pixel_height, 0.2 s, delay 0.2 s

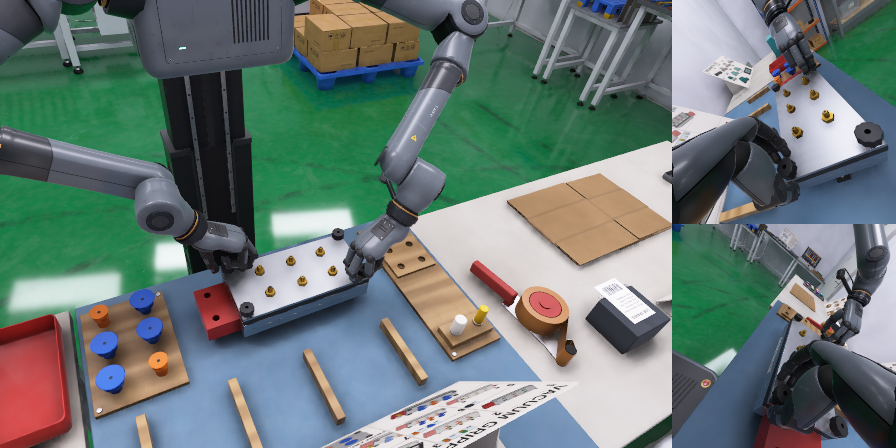R -156 722 630, 0 100 0, 94 0 34, 36, tips 17 20 124, 26 72 124, 6 73 124, -13 40 67. L 126 721 643, 1 100 1, 76 -1 65, 36, tips 17 -21 123, 26 -73 125, 6 -73 124, -13 -40 67. Base. Camera 821, 6 68 73, 100 -9 0

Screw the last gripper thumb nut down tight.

R226264099500433501499t500500500i500500500m500500500r500500500 L361266101498435501500t500500500i500500500m500500500r500500500 B500500500
